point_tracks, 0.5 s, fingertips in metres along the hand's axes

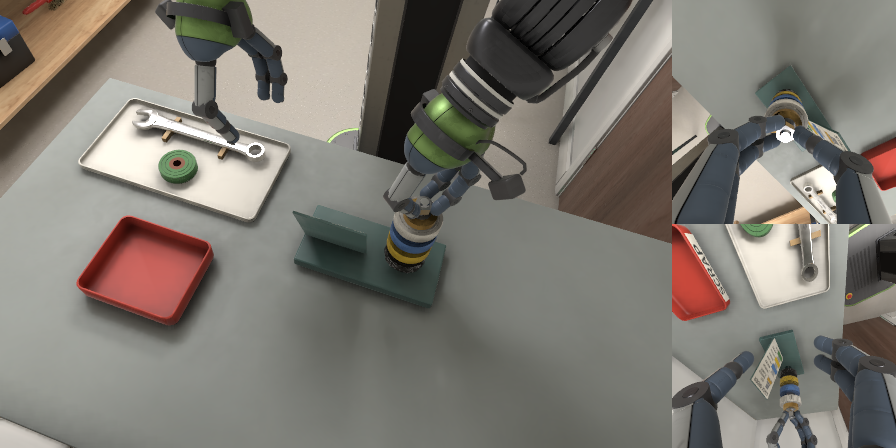R -104 -139 567, 20 63 75, 48 -73 48, 66, tips 0 -42 145, 12 41 147, -12 41 147. L 103 -25 530, -3 51 86, -87 42 -28, 10, tips 0 18 144, 12 -8 144, -12 -10 145. Base. Camera 596, 5 -53 -85
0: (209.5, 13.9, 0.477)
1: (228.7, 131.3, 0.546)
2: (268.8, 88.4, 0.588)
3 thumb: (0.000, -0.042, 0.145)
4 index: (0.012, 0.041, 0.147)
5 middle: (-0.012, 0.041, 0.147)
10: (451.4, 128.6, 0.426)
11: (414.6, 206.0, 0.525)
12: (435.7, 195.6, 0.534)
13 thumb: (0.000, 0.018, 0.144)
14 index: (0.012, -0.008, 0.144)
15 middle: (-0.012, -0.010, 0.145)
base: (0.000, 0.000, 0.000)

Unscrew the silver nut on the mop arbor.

0: (210.0, 14.4, 0.477)
1: (229.1, 131.7, 0.546)
2: (269.2, 88.8, 0.588)
4 index: (0.012, 0.041, 0.146)
5 middle: (-0.012, 0.041, 0.146)
10: (453.7, 128.0, 0.425)
11: (408.4, 203.8, 0.525)
12: (441.4, 199.2, 0.531)
13 thumb: (0.000, 0.022, 0.144)
14 index: (0.012, -0.013, 0.144)
15 middle: (-0.012, -0.015, 0.146)
base: (0.000, 0.000, 0.001)
